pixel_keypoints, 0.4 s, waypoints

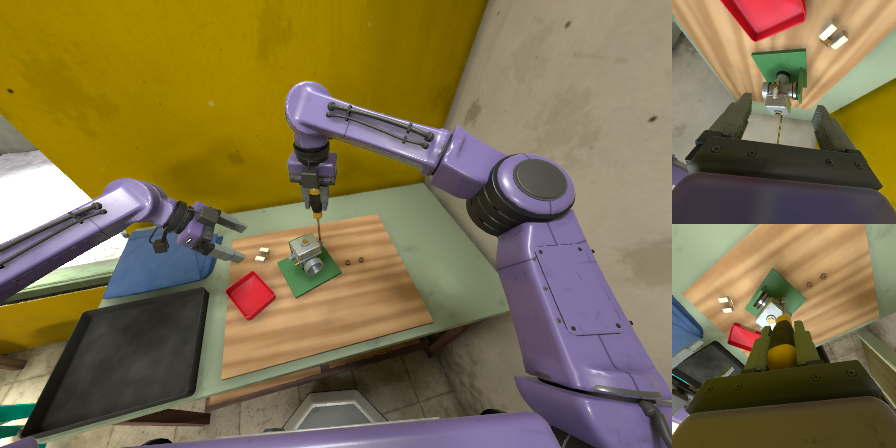R -46 -51 536, 0 67 74, 99 9 -8, 30. L -241 44 557, 63 41 66, -21 -72 66, 85. Base. Camera 639, 0 -67 -74

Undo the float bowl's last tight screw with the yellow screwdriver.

R475399499478462507480470491 L352495500
